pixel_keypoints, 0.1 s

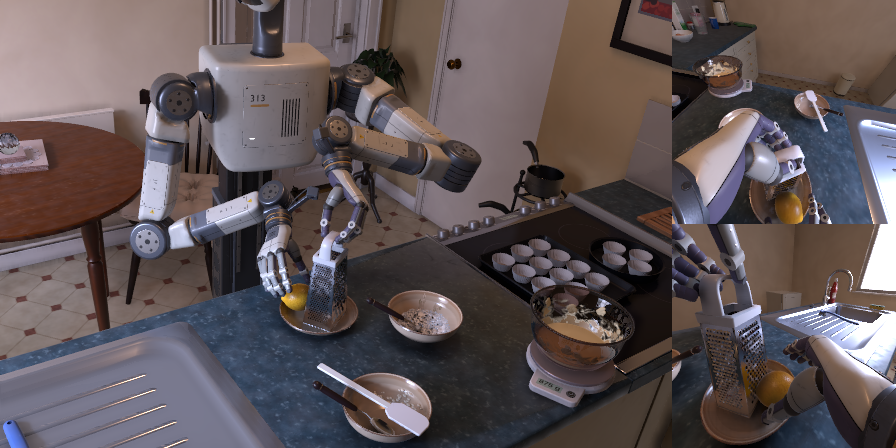R -85 129 1580, 41 91 -4, -39 14 -91, 93, tips 15 -7 124, 21 101 125, 4 100 125, -13 101 122, -27 98 106. L -5 22 1484, -43 90 -11, -86 -37 34, 16, tips 15 -30 124, 21 -63 125, 4 -59 125, -13 -58 122, -27 -58 109. Base. Camera 950, 8 -87 -48

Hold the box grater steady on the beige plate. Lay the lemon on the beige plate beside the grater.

R428495491462561493438577488t500497499i500504499m500505500r500505499l499505498 L521437500492511498501517502t501496500i500503499m500500500r500502499l500500500
